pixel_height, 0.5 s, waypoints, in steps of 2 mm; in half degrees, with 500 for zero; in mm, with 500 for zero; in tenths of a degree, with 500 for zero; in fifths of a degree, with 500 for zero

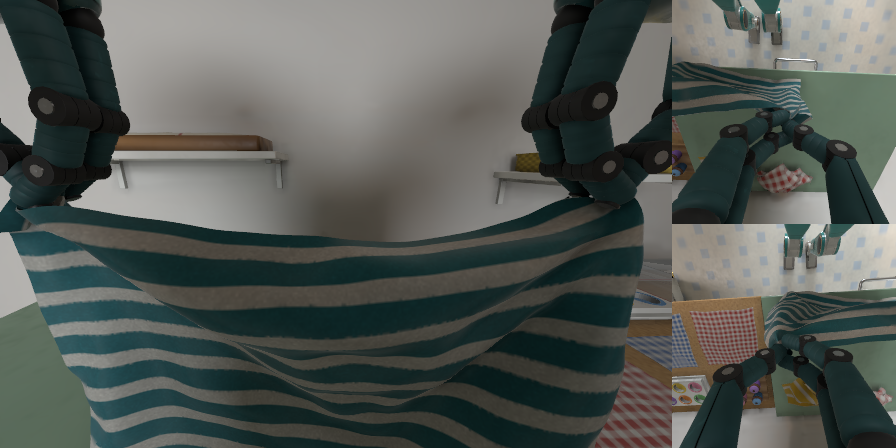R 164 7 140, -1 100 0, -100 -1 -1, 0, tips 0 -6 144, 12 6 146, -12 -1 144. L -174 9 139, -1 100 1, -100 -1 0, 0, tips 0 6 144, 12 -2 146, -12 5 144. Base. Head 0 14. Camera 1095, 0 25 97, 100 0 0

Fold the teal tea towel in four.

R544205533500500500500t500519489i500484493m500490494 L112207532500500500501t500482490i500516492m500510494 B500500500 E500500
